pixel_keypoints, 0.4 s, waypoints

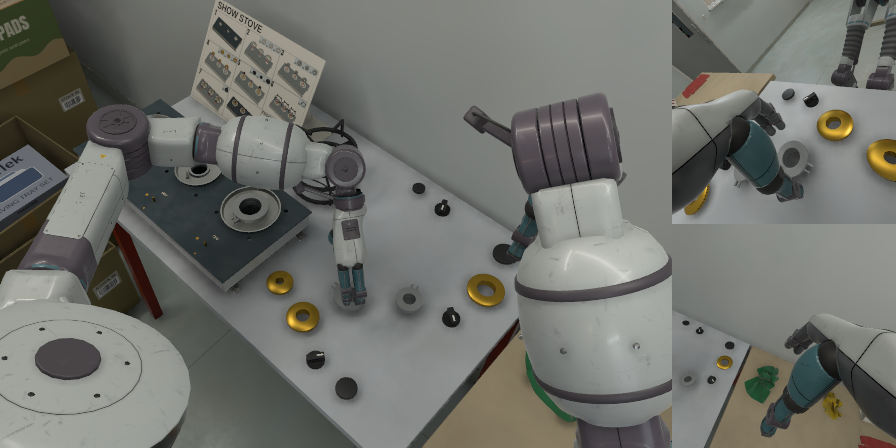R 281 -3 775, -1 62 78, 77 -49 40, 119, tips 21 -14 152, 30 130 154, 6 130 155. L 19 115 1314, -2 63 77, -21 -76 62, 95, tips 22 0 153, 30 -115 154, 5 -116 155. Base. Camera 1183, 1 -62 -78

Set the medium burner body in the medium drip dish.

R746396500t500500500i500500500 L513547516507564514517627515t500499500i500501500m500501500 B500500500
